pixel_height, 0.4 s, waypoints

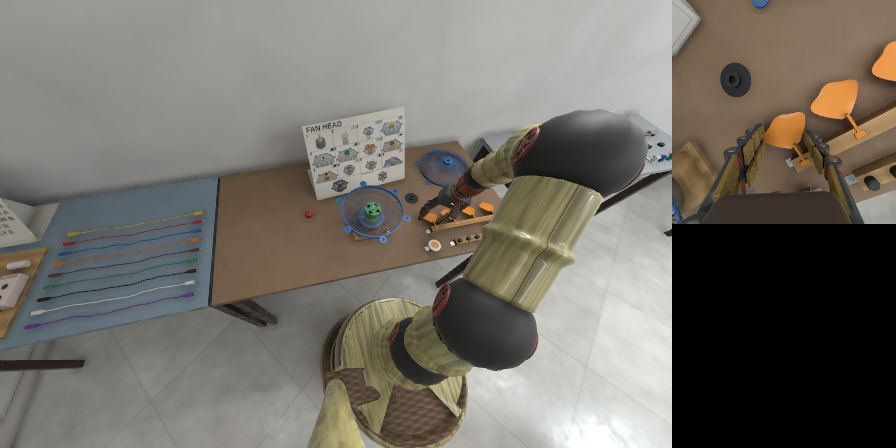R 382 762 488, -16 98 11, 93 18 -33, 61. Base. Camera 792, 0 86 51, 100 0 0

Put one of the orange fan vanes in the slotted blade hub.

R430215039499500500491 B500501500
